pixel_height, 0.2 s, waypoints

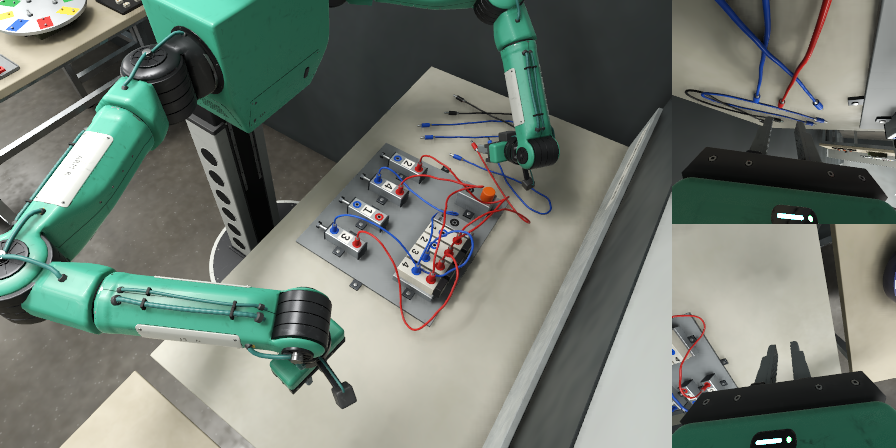R -43 743 218, 2 100 0, -69 1 -72, 20. L 418 888 874, -22 65 73, -96 -1 -29, 33. Base. Camera 956, 0 82 57, 100 1 0

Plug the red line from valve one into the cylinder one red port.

R312370213 L488147067510508502500 B500500500
